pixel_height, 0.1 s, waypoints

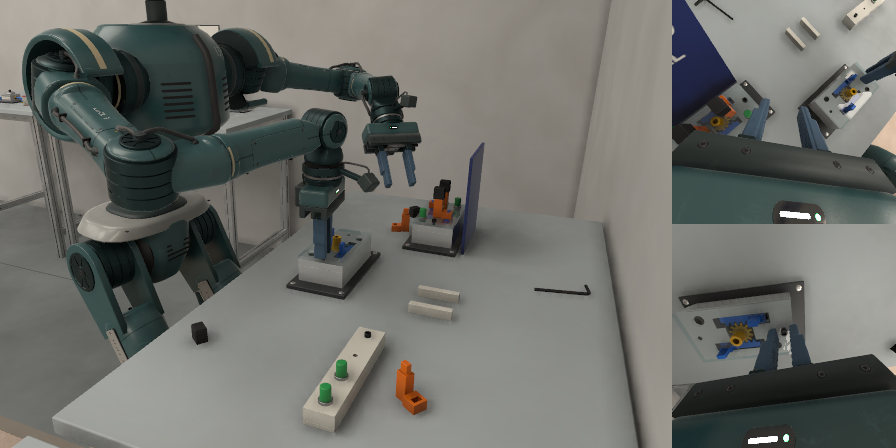R -20 367 853, -1 100 0, -27 0 -96, 17. L 131 295 1037, 16 77 -62, -97 0 -25, 40. Base. Camera 438, 0 35 94, 100 -1 0

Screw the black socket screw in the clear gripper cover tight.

R322248071500452501500 L399179143500501500501 B500500500
